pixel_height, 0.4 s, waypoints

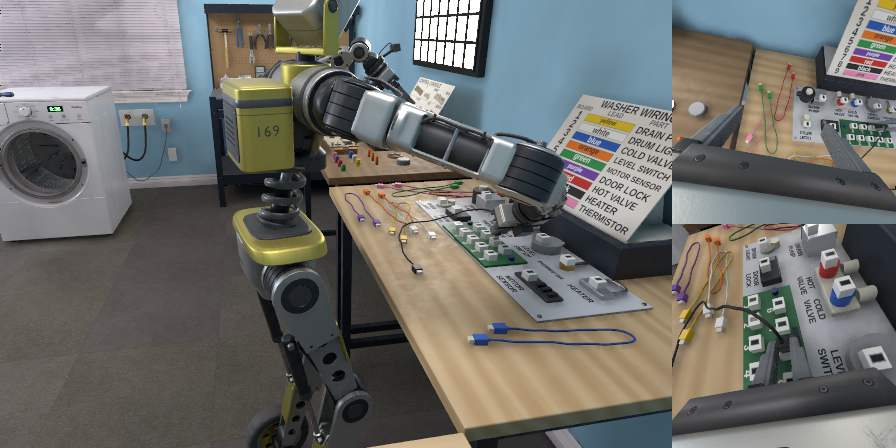R 407 457 1061, -14 67 73, 98 1 19, 17. L 219 202 1488, 71 70 6, 9 0 -100, 110. Base. Camera 515, 0 39 92, 100 0 0

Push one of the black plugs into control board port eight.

R497233046499500500483 L405099313 B500500500
